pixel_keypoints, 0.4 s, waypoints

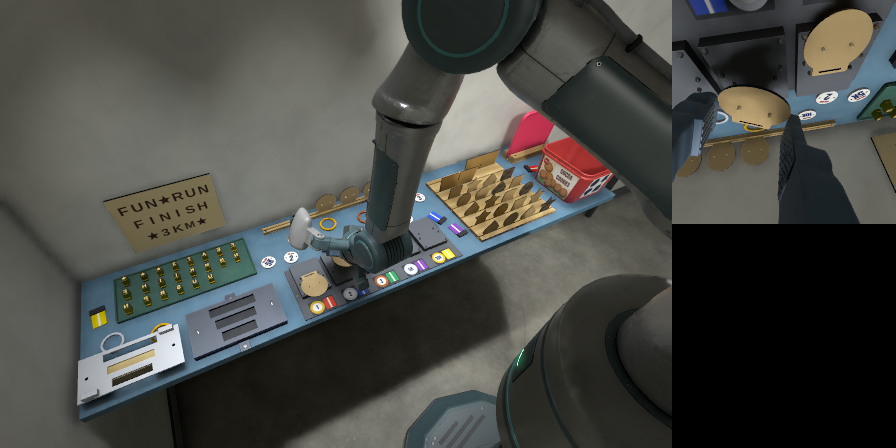R -8 59 833, -35 9 93, -93 -12 -34, 60. Base. Camera 733, 0 -68 -73

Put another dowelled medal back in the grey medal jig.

R521560510512555507485571505
